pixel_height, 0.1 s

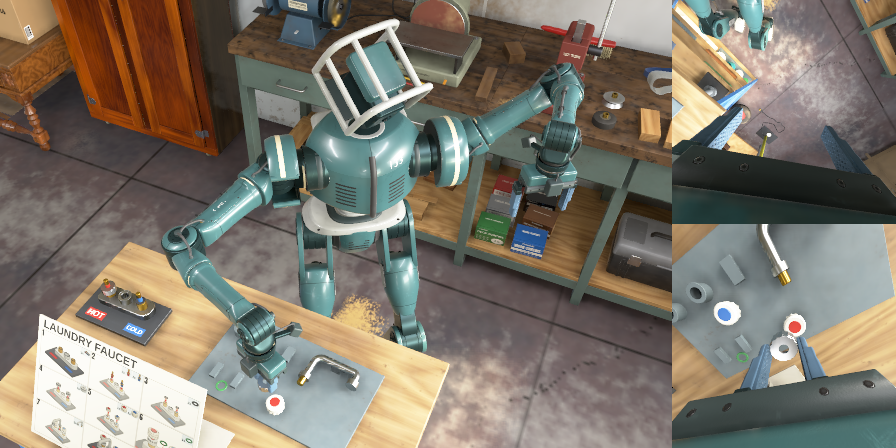R -167 1277 743, 0 100 1, 71 1 -71, 36. L 459 1060 1064, 0 100 0, 98 0 18, 110. Base. Camera 1384, -1 72 69, 100 1 0

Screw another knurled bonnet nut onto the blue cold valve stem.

R246365114501500500465 L537206325 B500500500
